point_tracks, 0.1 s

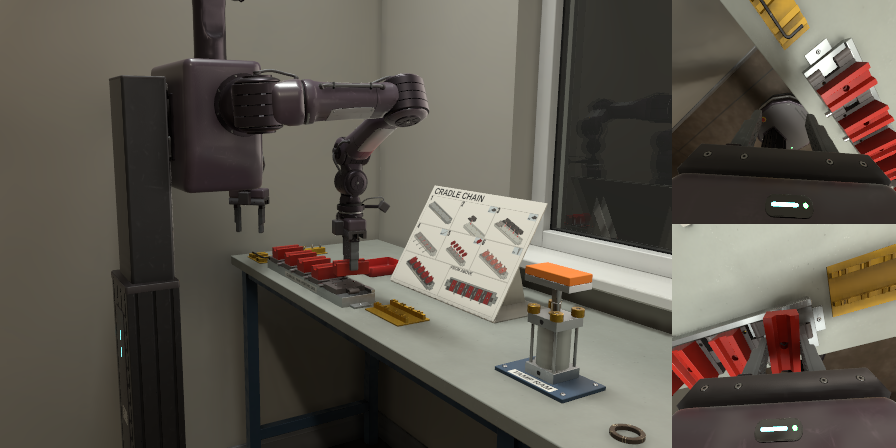R 37 100 1607, 0 99 17, 29 16 -94, 40. L -257 13 1890, 0 99 17, 97 4 -25, 60. Base. Camera 471, 0 -98 -17
0: (349.7, 215.8, 1.586)
1: (346.0, 259.8, 1.635)
2: (353.4, 265.1, 1.578)
10: (248.0, 187.4, 1.870)
11: (261.6, 228.0, 1.880)
12: (236.5, 226.8, 1.901)
base: (0.000, 0.000, 0.000)

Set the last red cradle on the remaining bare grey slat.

0: (345.9, 218.5, 1.584)
1: (340.9, 263.1, 1.627)
2: (350.1, 267.3, 1.582)
10: (248.0, 187.4, 1.870)
11: (261.6, 228.0, 1.880)
12: (236.6, 226.8, 1.901)
